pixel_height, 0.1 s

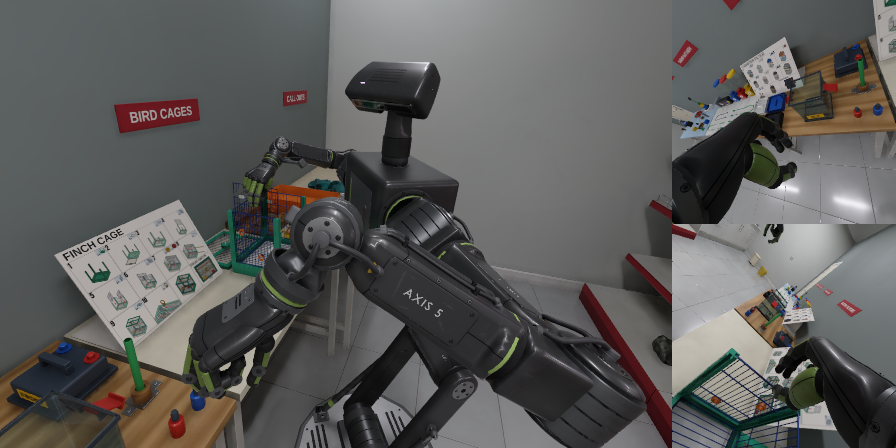R -246 407 1054, -26 94 -22, -22 -28 -93, 16, tips 15 31 124, 23 62 126, 7 62 125, -10 40 66, -22 39 60. L -103 339 291, 1 100 0, 97 -1 23, 23, tips 15 -28 124, 23 -65 126, 6 -66 125, -10 -40 66, -21 -38 59. Base. Camera 691, 2 41 91, 100 -5 0

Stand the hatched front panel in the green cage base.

R256202283500500500501t500500500i500500500m500501500r500501499l500500500 L237374355500500500500t500500500m500499500r500500500l500500500 B484473500
